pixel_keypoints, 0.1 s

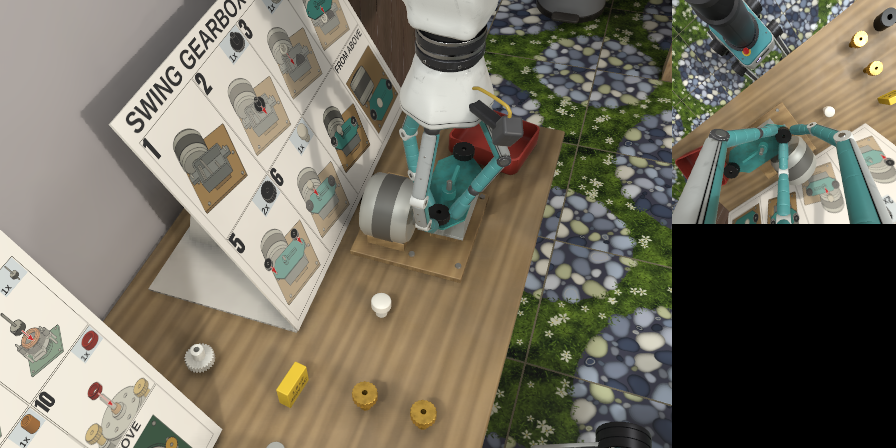R 111 -14 751, 6 66 75, -100 7 2, 21, tips 0 -17 199, 14 8 200, -15 8 200. Camera 648, -6 -66 -75

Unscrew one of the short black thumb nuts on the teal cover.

R607348494621482488581469503t500499499i501501499m499501499
